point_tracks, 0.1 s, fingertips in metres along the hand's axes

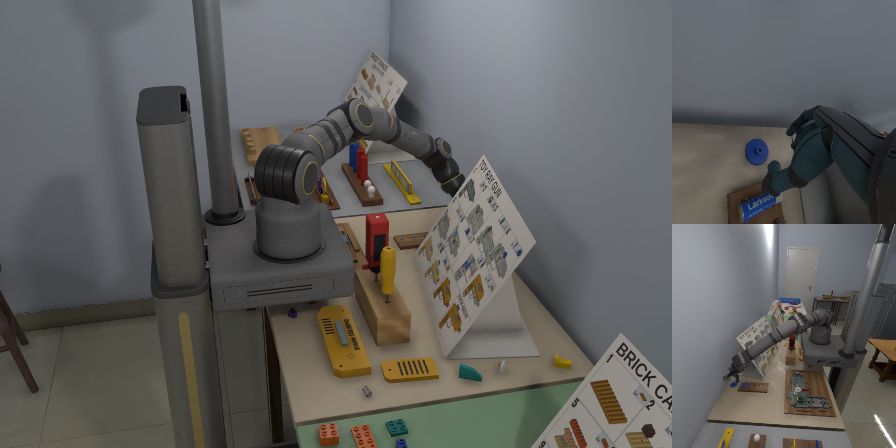R 348 10 1843, 1 89 46, 84 24 -49, 27, tips 13 12 91, 13 67 92, 5 36 62. Base. Camera 901, -1 -89 -46
0: (474.1, 184.3, 1.788)
1: (461.9, 224.7, 1.854)
2: (479.0, 229.3, 1.831)
3 thumb: (0.013, 0.012, 0.091)
4 index: (0.013, 0.067, 0.092)
5 middle: (0.005, 0.036, 0.062)
base: (0.000, 0.000, 0.000)

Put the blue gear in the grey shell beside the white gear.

0: (473.6, 190.1, 1.806)
1: (461.5, 229.9, 1.873)
2: (478.4, 234.5, 1.849)
4 index: (0.013, 0.068, 0.092)
5 middle: (0.005, 0.036, 0.063)
